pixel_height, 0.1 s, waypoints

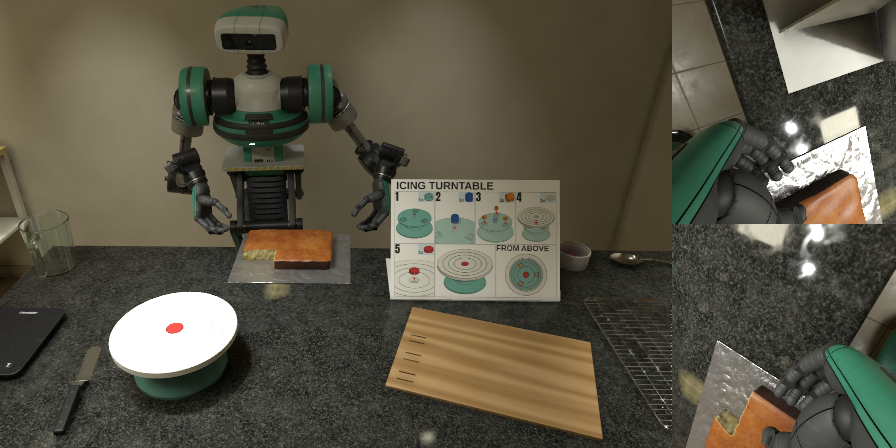R -318 691 1290, 86 29 -43, -42 88 -23, 30, tips 15 25 124, 21 69 126, 4 69 125, -12 70 122, -28 72 109. L 66 694 1306, -78 35 -51, -50 -85 17, 31, tips 15 -24 125, 21 -69 125, 4 -70 126, -12 -70 122, -28 -72 109. Base. Camera 787, 0 48 88, 100 0 0

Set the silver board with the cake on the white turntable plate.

R226220077509500491499t500501500i500500500m500500500r500500500l500500500 L363220074507496518499t500500500i500500500m500500500r500499500l500500500 B500500500
